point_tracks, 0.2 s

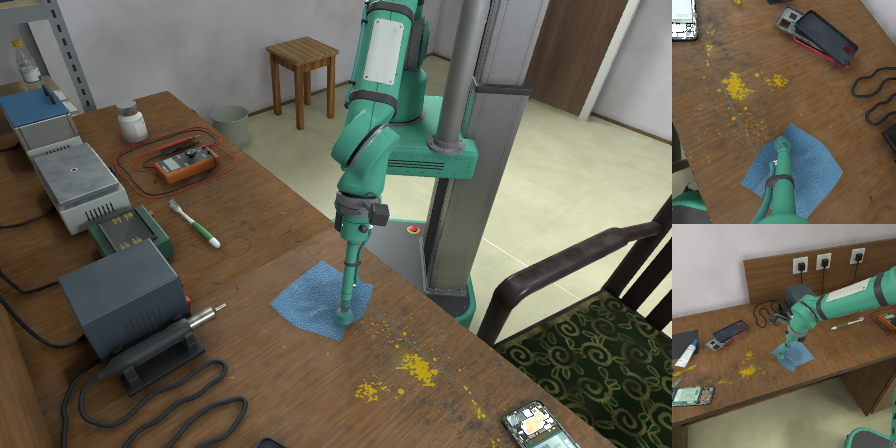R 11 174 737, -11 95 31, -90 4 -42, 40. Camera 609, 2 -75 -66
0: (349.6, 260.7, 0.701)
1: (356.9, 323.0, 0.750)
2: (325.2, 327.8, 0.725)

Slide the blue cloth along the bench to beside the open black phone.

0: (351.9, 263.1, 0.700)
1: (359.5, 325.5, 0.749)
2: (328.0, 330.6, 0.724)
